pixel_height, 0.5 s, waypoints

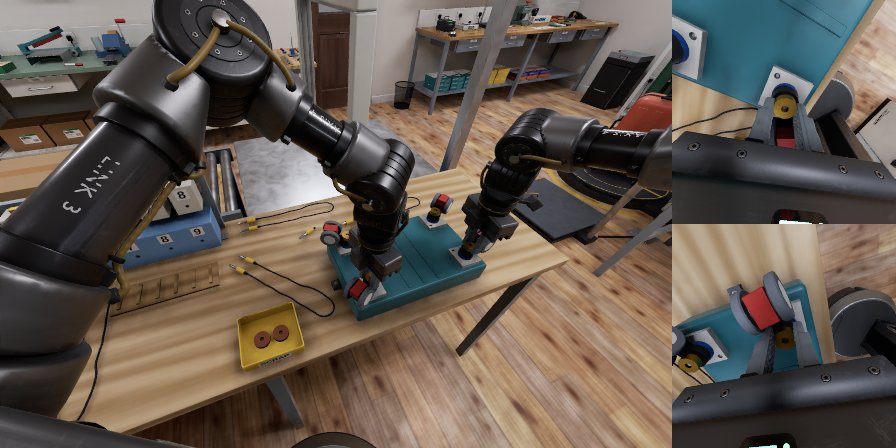R 336 492 427, 0 100 1, 26 1 -96, 24. L 73 492 329, 0 100 0, 54 0 -84, 25. Base. Camera 601, 0 70 71, 100 0 0

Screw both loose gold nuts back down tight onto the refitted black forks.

R471246109500636500476 L368275109501635500475 B500500500
